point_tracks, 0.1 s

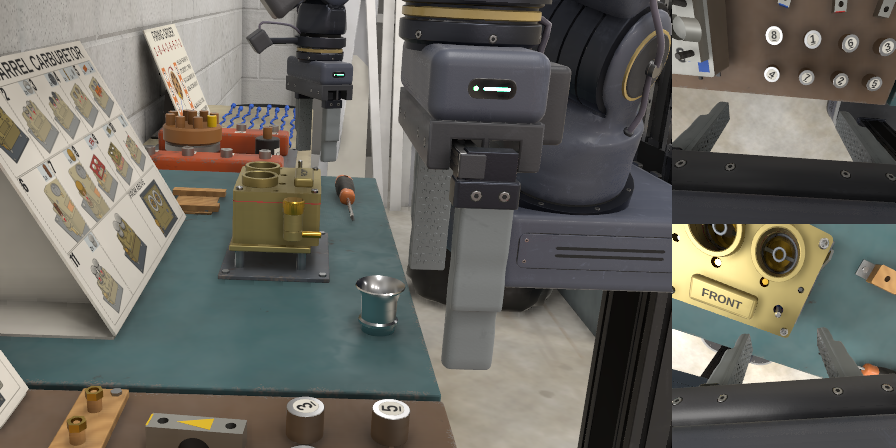R -28 -107 1042, -5 95 30, -48 -28 83, 66. L 55 32 377, -4 95 30, -3 -30 95, 110. Base. Camera 1128, 5 -95 -30
0: (318.3, 58.8, 1.007)
1: (329.2, 152.5, 1.006)
2: (301.1, 140.4, 1.078)
10: (466.8, 42.9, 0.341)
11: (425.7, 244.4, 0.439)
12: (469.2, 344.5, 0.315)
base: (0.000, 0.000, 0.000)

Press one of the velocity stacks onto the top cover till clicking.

0: (318.5, 57.6, 1.006)
1: (340.2, 150.0, 1.018)
2: (290.8, 140.6, 1.065)
10: (467.2, 43.2, 0.342)
11: (426.0, 244.7, 0.439)
12: (469.7, 344.6, 0.315)
